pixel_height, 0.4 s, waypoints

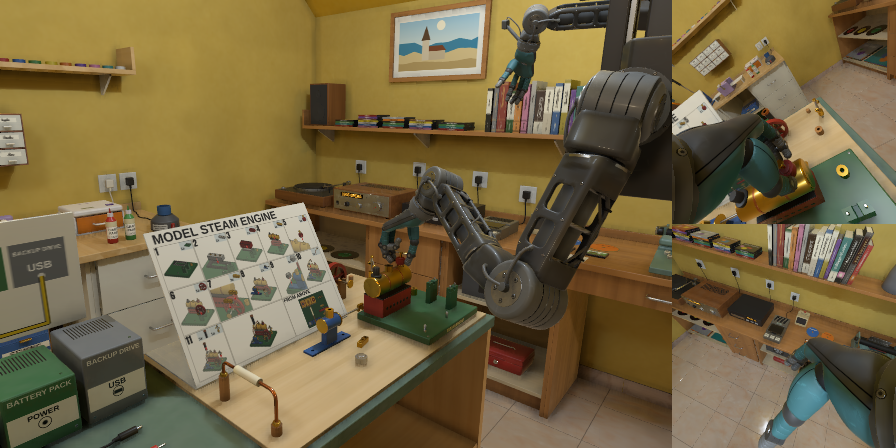R 535 -57 1550, -49 87 -2, 59 34 73, 96, tips 15 -12 123, 21 106 124, 4 106 125, -13 107 122. L 161 359 1115, 0 100 0, 80 0 -60, 27, tips 15 -26 125, 24 -68 126, 6 -68 126, -10 -40 66. Base. Camera 503, 0 24 97, 100 -1 0

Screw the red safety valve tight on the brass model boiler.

L399257144500500500488t500498499i500510499m500509499r500500500 B500500500
